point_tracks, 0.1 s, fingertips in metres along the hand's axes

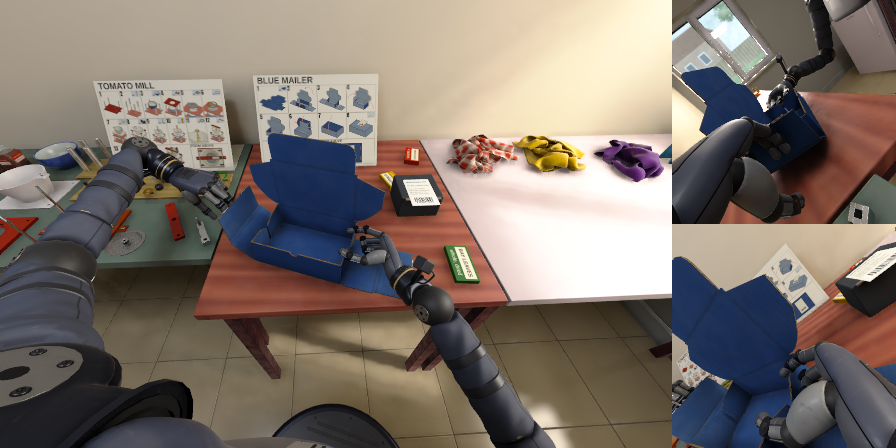R 30 45 585, -94 -12 33, 31 -72 62, 35, tips 25 14 123, 19 82 126, 6 45 62, -10 42 56, -22 41 51. L -296 -25 634, 39 72 58, -87 8 49, 50, tips 15 -14 125, 23 -79 125, 6 -79 125, -10 -40 66, -22 -39 60. Base. Camera 522, 0 -69 -73
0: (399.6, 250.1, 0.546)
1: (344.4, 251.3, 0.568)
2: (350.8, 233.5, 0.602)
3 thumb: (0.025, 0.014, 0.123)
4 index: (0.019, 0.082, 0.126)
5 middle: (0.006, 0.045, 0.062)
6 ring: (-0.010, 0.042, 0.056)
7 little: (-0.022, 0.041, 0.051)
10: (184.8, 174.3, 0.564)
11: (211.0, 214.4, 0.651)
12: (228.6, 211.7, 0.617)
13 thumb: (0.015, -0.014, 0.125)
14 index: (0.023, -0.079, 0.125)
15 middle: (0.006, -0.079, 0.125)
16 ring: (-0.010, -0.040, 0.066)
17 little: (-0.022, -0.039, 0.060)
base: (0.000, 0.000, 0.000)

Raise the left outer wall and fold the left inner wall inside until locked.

0: (398.4, 252.7, 0.555)
1: (345.1, 251.9, 0.582)
2: (349.7, 239.2, 0.608)
3 thumb: (0.016, 0.017, 0.123)
4 index: (0.016, 0.078, 0.125)
7 little: (-0.021, 0.041, 0.051)
10: (189.3, 176.1, 0.567)
11: (219.4, 216.4, 0.647)
12: (235.1, 211.1, 0.609)
14 index: (0.024, -0.079, 0.125)
16 ring: (-0.010, -0.040, 0.065)
17 little: (-0.021, -0.039, 0.059)
